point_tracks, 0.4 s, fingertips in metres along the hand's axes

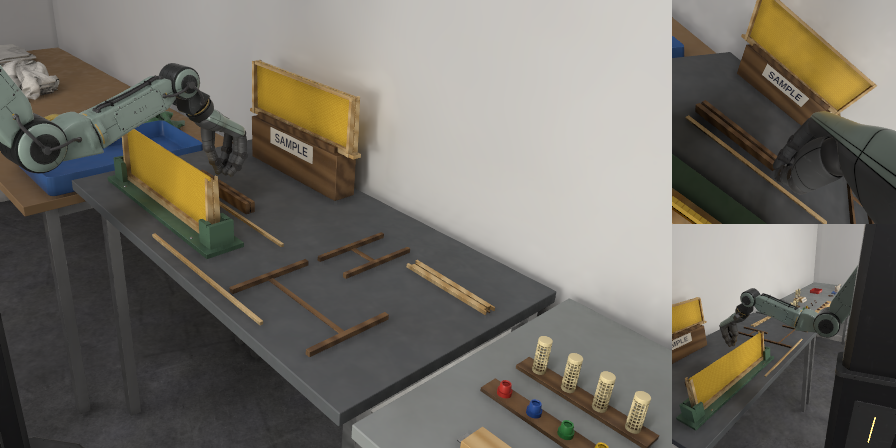R -284 -140 1660, -8 90 43, 73 -24 64, 0, tips 19 51 148, 28 62 150, 6 62 149, -16 63 145. Base. Camera 779, 4 -89 -46
0: (220.1, 118.7, 1.609)
1: (216.2, 166.7, 1.654)
2: (223.1, 165.2, 1.666)
3 thumb: (0.019, 0.051, 0.148)
4 index: (0.028, 0.062, 0.150)
5 middle: (0.006, 0.062, 0.149)
6 ring: (-0.016, 0.063, 0.145)
base: (0.000, 0.000, 0.000)

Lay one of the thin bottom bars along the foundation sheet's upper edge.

0: (243.5, 150.0, 1.628)
1: (237.8, 196.6, 1.671)
2: (244.7, 195.2, 1.683)
3 thumb: (0.020, 0.051, 0.148)
4 index: (0.028, 0.060, 0.149)
5 middle: (0.005, 0.063, 0.149)
